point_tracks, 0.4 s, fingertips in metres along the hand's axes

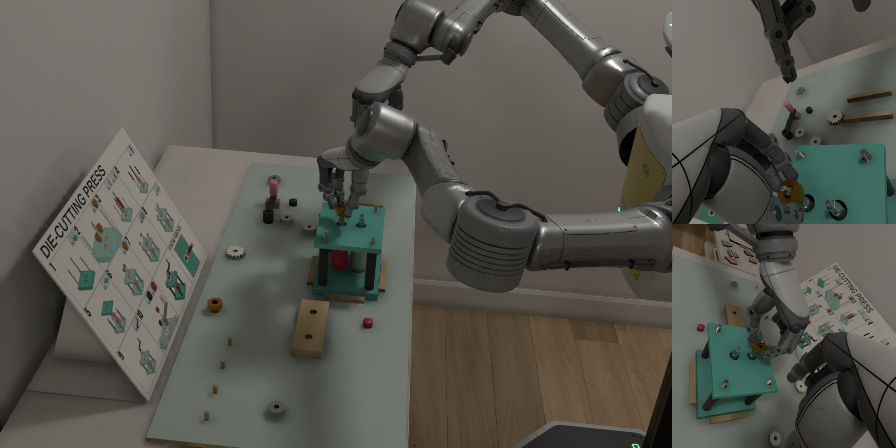R 77 -164 1693, -5 86 52, -71 33 -62, 68, tips 9 -7 133, 16 109 135, 7 47 80, -11 44 72. L 11 -35 1609, -9 84 54, 56 49 -67, 19, tips 15 -32 134, 26 -68 135, 7 -67 135, -11 -46 60. Base. Camera 958, 5 -86 -51
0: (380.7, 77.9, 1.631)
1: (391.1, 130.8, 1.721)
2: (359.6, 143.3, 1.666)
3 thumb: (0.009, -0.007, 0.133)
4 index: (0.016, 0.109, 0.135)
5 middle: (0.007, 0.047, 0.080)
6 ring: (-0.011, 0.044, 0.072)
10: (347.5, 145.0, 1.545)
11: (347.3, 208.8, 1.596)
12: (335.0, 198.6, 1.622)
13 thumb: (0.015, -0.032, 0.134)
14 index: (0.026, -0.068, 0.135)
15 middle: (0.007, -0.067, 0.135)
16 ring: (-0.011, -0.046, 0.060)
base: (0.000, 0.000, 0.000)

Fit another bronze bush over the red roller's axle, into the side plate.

0: (380.3, 78.1, 1.631)
1: (390.8, 130.9, 1.721)
2: (359.3, 143.5, 1.666)
4 index: (0.016, 0.108, 0.135)
5 middle: (0.007, 0.047, 0.081)
10: (346.6, 158.6, 1.557)
11: (344.0, 219.4, 1.614)
12: (336.4, 213.0, 1.630)
13 thumb: (0.013, -0.043, 0.131)
14 index: (0.024, -0.063, 0.134)
15 middle: (0.006, -0.063, 0.134)
16 ring: (-0.011, -0.045, 0.061)
